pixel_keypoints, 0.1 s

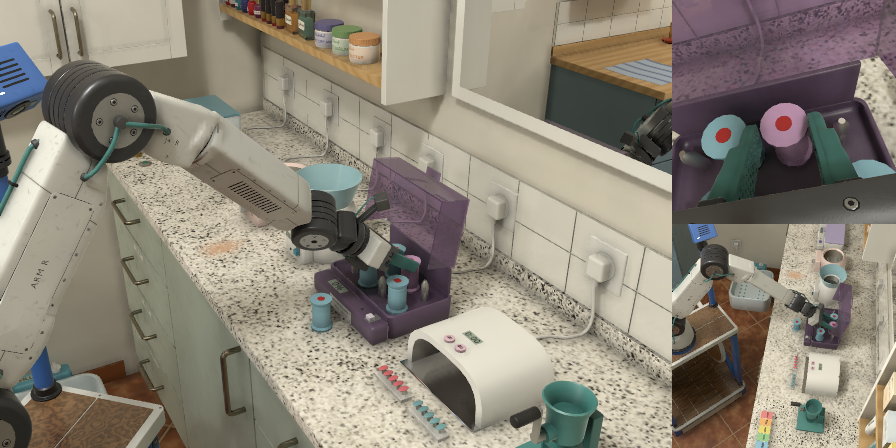R 125 66 1403, 73 32 61, 48 40 -78, 39. Camera 803, -1 -89 -46

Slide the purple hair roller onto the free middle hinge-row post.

R509509488549528489565549488
